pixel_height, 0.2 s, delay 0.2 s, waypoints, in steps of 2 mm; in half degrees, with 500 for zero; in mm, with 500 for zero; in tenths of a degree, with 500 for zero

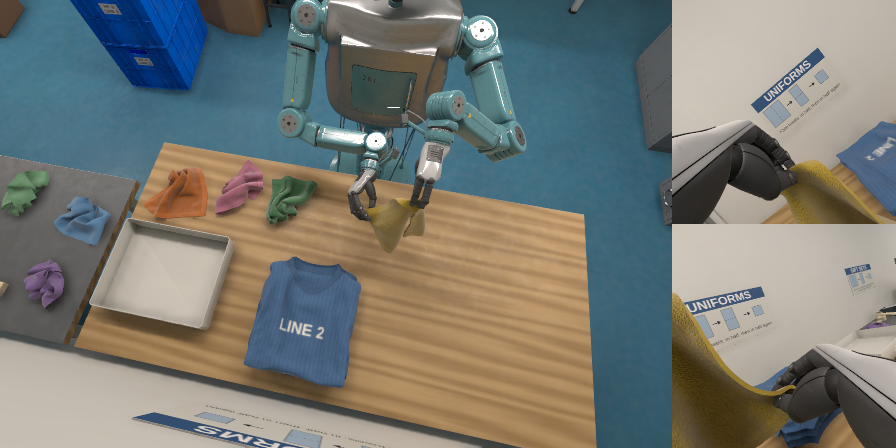R 90 975 410, 32 35 -88, -90 -19 -40, 0, tips 14 46 122, 22 55 125, 3 55 123. L 185 791 377, -16 88 -45, 14 47 87, 0, tips 17 -43 123, 21 -58 126, 3 -58 125. Base. Camera 1982, -1 93 37, 100 1 0

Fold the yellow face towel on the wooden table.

R356215511514486522500t506533480i498476487m501490496 L414203590505500505499t504465479i498529485m501514493 B500500500
